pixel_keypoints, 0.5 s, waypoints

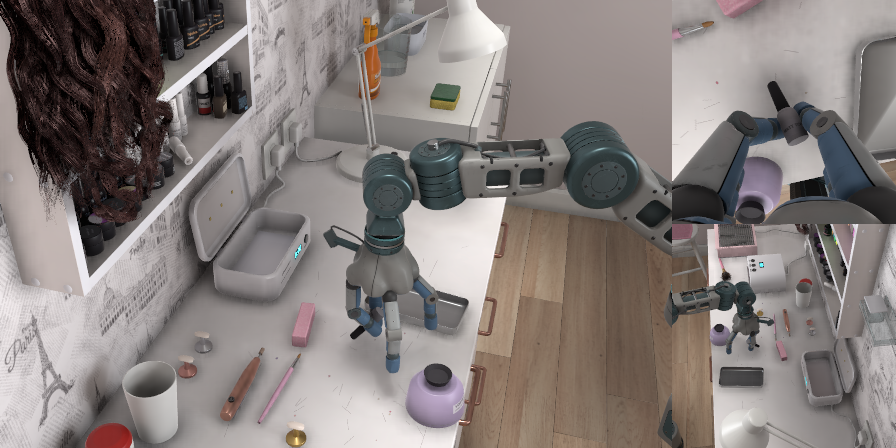R 71 164 1219, 0 84 54, 98 -9 15, 70, tips 0 -6 156, 26 0 167, 0 83 158, -83 0 158. Camera 1612, 1 -84 -54

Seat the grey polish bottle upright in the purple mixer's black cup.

R547566503516660502568652503t500503498i494500498m500501500r500500500
